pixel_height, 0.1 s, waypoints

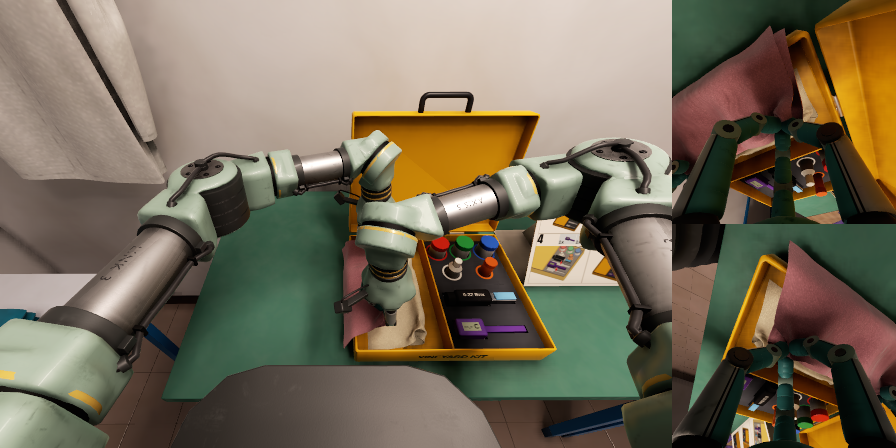R 101 512 255, 13 99 1, -1 -1 100, 4, tips 0 -2 144, 10 9 143, -11 9 143. L 100 513 427, 12 99 -1, -1 1 100, 1, tips 0 4 145, 8 -7 141, -9 -7 144. Base. Head 0 46. Camera 617, 0 72 69, 100 0 0

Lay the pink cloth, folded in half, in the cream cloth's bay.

R404317075500500500505t500517489i480485485m519487487 L391250073501500500509t500480487i486511489m524516482 B500501500 E500500
